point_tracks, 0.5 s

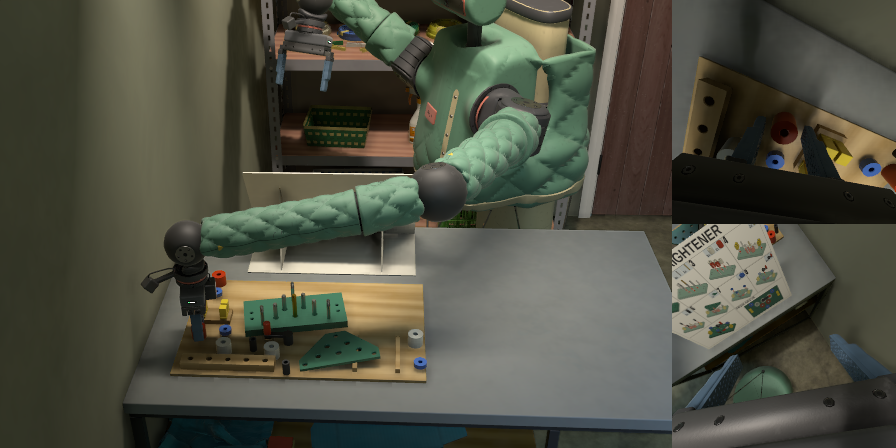R -85 -347 2092, -16 98 14, -91 -20 35, 110. L -285 213 1763, 3 85 53, -13 -52 84, 45. Base. Camera 1140, -2 -85 -53
0: (308.2, 32.7, 2.074)
1: (324.7, 85.8, 2.069)
2: (277.0, 78.2, 2.115)
10: (190.9, 278.9, 1.700)
11: (197.7, 316.4, 1.791)
12: (197.4, 336.0, 1.736)
base: (0.000, 0.000, 0.000)

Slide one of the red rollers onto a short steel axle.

0: (308.1, 32.7, 2.074)
1: (324.6, 85.8, 2.069)
2: (277.0, 78.3, 2.115)
10: (190.6, 278.2, 1.699)
11: (197.4, 318.5, 1.782)
12: (197.2, 332.4, 1.743)
